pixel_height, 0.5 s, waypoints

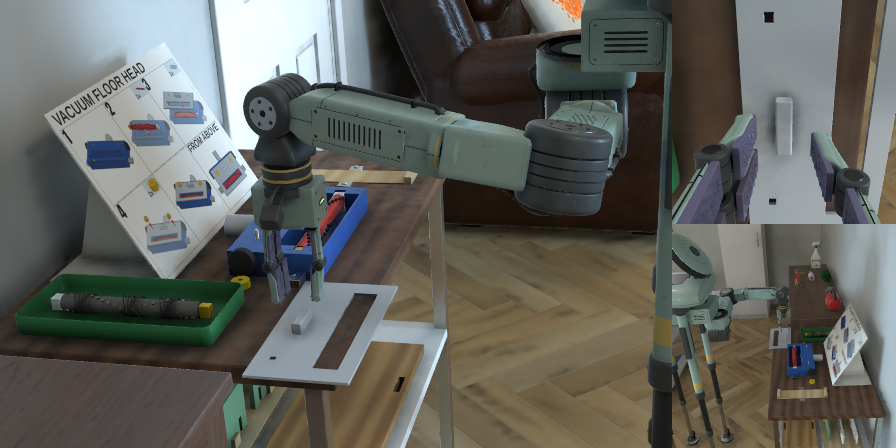R -99 632 1327, 0 100 0, 96 0 -27, 38. Base. Camera 696, -3 38 92, 100 8 0

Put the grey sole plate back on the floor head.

R300310025500500500500 B500500500
